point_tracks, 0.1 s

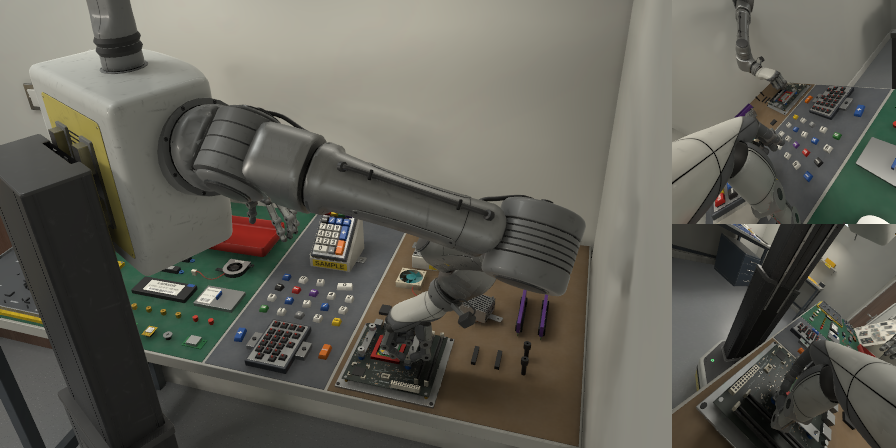R 138 258 1208, 6 86 51, -98 -5 18, 0, tips 18 40 122, 20 62 122, 7 47 72, -11 44 63. L -161 8 1483, 8 86 51, -76 -28 59, 104, tips 9 10 133, 25 -112 135, 7 -113 135, -11 -113 131. Base. Camera 880, -7 -86 -51
0: (407.4, 308.1, 1.146)
1: (412.4, 358.0, 1.206)
2: (402.0, 357.1, 1.209)
3: (0.018, 0.040, 0.122)
4: (0.020, 0.062, 0.122)
5: (0.007, 0.047, 0.072)
6: (-0.011, 0.044, 0.063)
10: (259.6, 180.8, 1.422)
11: (248.7, 219.1, 1.519)
12: (285.3, 233.9, 1.447)
13: (0.009, 0.010, 0.133)
14: (0.025, -0.112, 0.135)
15: (0.007, -0.113, 0.135)
16: (-0.011, -0.113, 0.131)
base: (0.000, 0.000, 0.000)

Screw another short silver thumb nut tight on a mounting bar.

0: (407.7, 309.2, 1.145)
1: (412.2, 360.2, 1.202)
2: (402.9, 356.5, 1.211)
3: (0.022, 0.072, 0.104)
4: (0.026, 0.033, 0.102)
5: (0.007, 0.047, 0.069)
6: (-0.011, 0.045, 0.061)
10: (259.7, 180.7, 1.423)
11: (248.8, 219.0, 1.520)
12: (285.4, 233.8, 1.447)
